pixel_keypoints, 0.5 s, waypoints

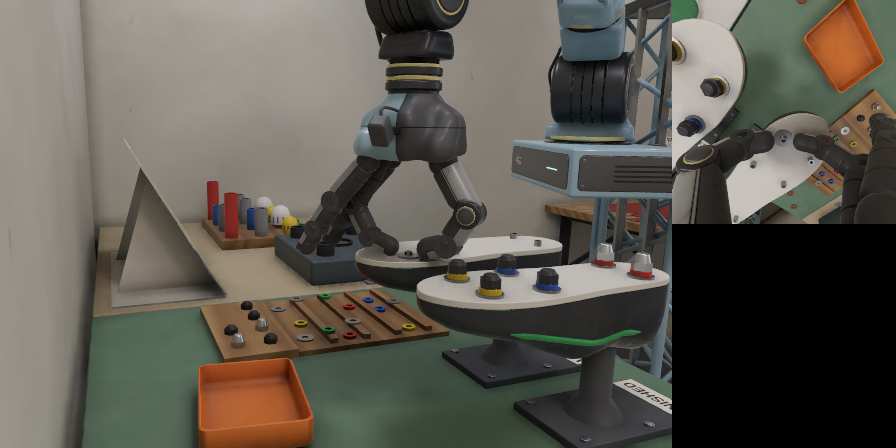R 80 33 641, -1 98 18, -87 -10 48, 22, tips 0 -24 158, 30 113 166, 0 21 160, -30 113 166. Camera 316, 1 -98 -18

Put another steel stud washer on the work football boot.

R562350527577511525541505528t500500500i500508493m500501500r500508493
